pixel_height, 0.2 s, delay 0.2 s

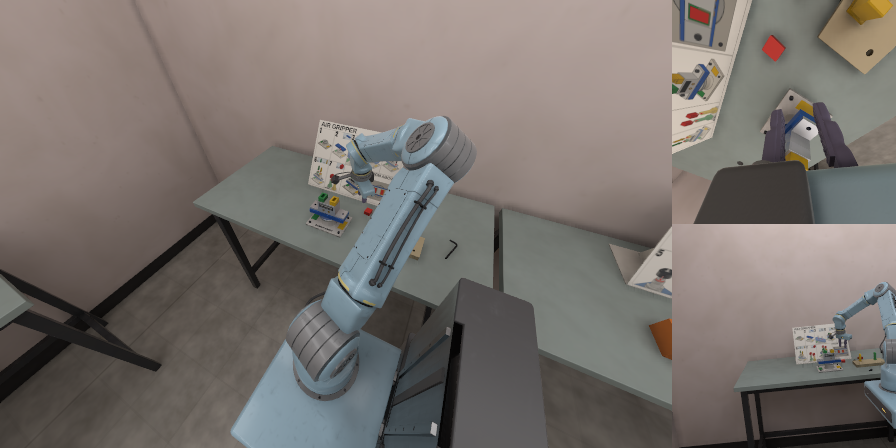R 95 541 668, 8 99 14, 29 11 -95, 30. Camera 684, 0 73 68, 100 0 0

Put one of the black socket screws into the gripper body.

R378198118505441481500
